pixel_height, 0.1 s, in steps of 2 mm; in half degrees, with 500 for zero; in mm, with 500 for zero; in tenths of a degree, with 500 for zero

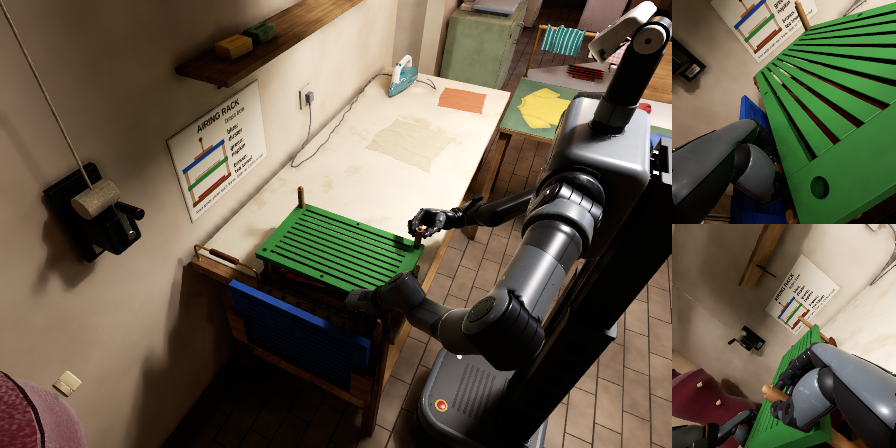R 246 861 873, -55 0 -83, -83 0 55, 13, tips 17 30 123, 25 60 125, 6 60 124, -14 43 57. L 71 969 657, 0 100 0, 90 0 -44, 10, tips 16 -32 123, 25 -59 125, 6 -60 124, -13 -42 56. Base. Camera 1885, 0 69 73, 100 0 0

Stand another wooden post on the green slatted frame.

R419231512500500500488t500503499i500499500m500499500r500500500 L360316458500500500490t503479493i499513495m500509495r500500500 B500500500
